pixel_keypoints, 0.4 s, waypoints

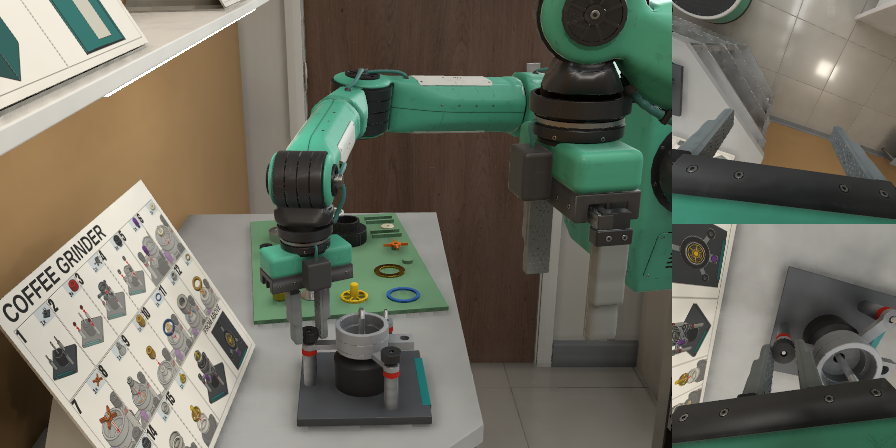R -36 141 1039, 3 94 34, 91 -17 38, 24. L 177 49 608, 3 94 34, 13 33 -93, 110. Camera 1457, -3 -94 -34

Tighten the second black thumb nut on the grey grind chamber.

R469531500452664498493650503 L739366500765648500696547500
